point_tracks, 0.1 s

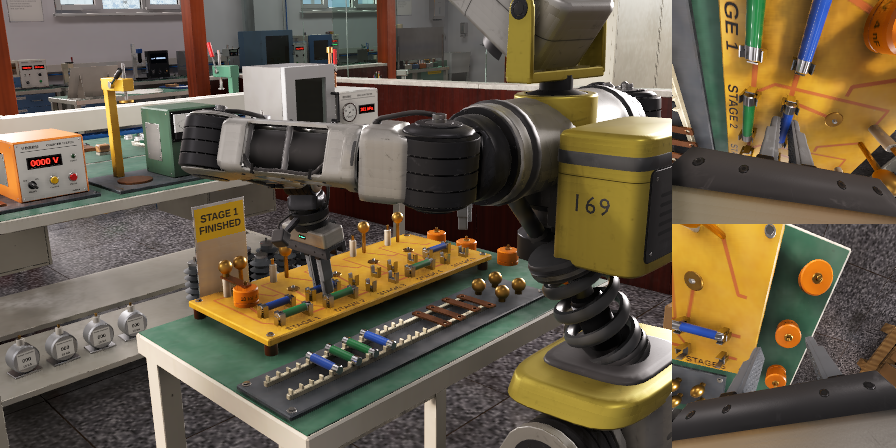R 284 -9 1546, 5 97 25, 30 -26 92, 58. L -23 110 1260, 16 91 37, -67 -17 72, 12. Base. Camera 483, -3 -96 -27
0: (463.8, 165.3, 1.516)
1: (461.7, 223.7, 1.510)
2: (466.4, 214.7, 1.582)
10: (310.2, 223.5, 1.215)
11: (316.2, 282.4, 1.271)
12: (328.1, 286.7, 1.248)
base: (0.000, 0.000, 0.000)

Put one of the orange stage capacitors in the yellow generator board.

0: (465.8, 169.5, 1.521)
1: (466.9, 227.7, 1.516)
2: (463.4, 218.2, 1.591)
10: (309.8, 223.6, 1.215)
11: (317.9, 283.4, 1.267)
12: (325.3, 286.1, 1.252)
